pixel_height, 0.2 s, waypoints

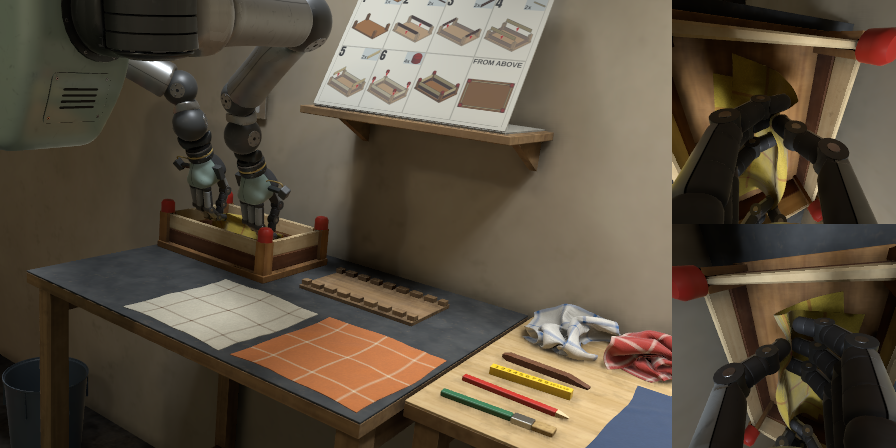R -111 389 1514, 27 89 36, -55 45 -71, 0, tips 0 -2 143, 23 17 145, 0 14 147, -23 6 145. L -242 387 1623, 27 89 36, 55 -45 71, 0, tips 0 -3 142, 23 -3 144, 0 -20 146, -23 -13 145. Base. Camera 480, 2 24 97, 100 -9 0

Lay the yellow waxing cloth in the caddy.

R272228085499500501500t500509495i500500500m500491497r500498499 L222211088499500500500t500494496i500500499m500508498r500500500 B500500500
